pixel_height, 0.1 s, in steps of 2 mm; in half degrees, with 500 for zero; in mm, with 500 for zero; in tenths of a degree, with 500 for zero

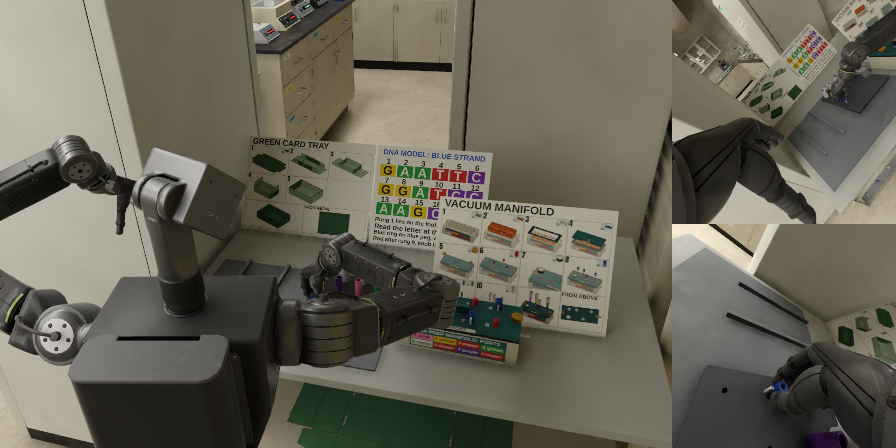R -99 934 1240, -1 100 0, -70 0 72, 6, tips 13 30 104, 20 49 106, 5 49 105, -8 33 53, -17 31 49. L -447 606 1095, 0 100 0, -46 0 -89, 81, tips 13 10 103, 18 -89 104, 3 -90 105, -11 -90 102, -24 -88 86. Base. Camera 1780, -2 50 86, 100 4 0

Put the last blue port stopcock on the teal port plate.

R312294425500500500494t501512496i499494498m500496498r500500500l500501500 L136218587 B500500500
